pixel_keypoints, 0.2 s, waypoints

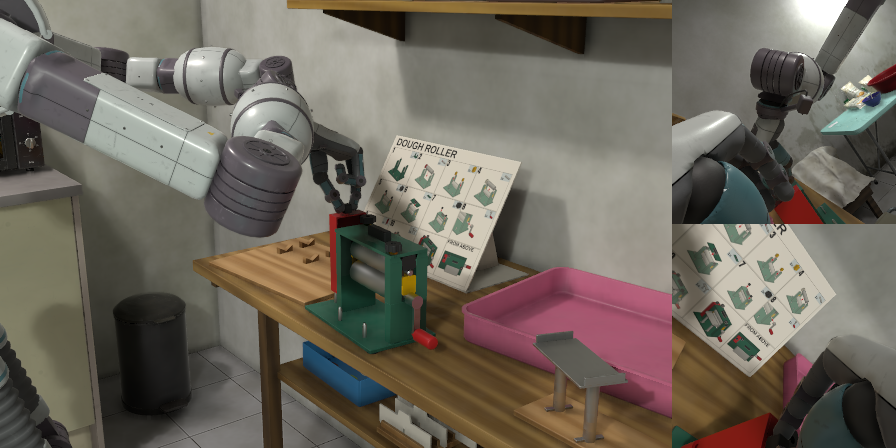R 21 -43 1617, 22 98 -4, 91 -19 36, 1, tips 22 43 153, 25 72 155, 9 56 79. L -106 -172 1816, 15 96 -25, -20 27 94, 40, tips 22 -28 153, 30 -88 155, 6 -88 154. Camera 1433, -1 -96 -28

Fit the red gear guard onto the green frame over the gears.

R496383501506471502513470501t506532487i505469485m500500500 L445309500450391502454374498t500500500i500500500m500501500
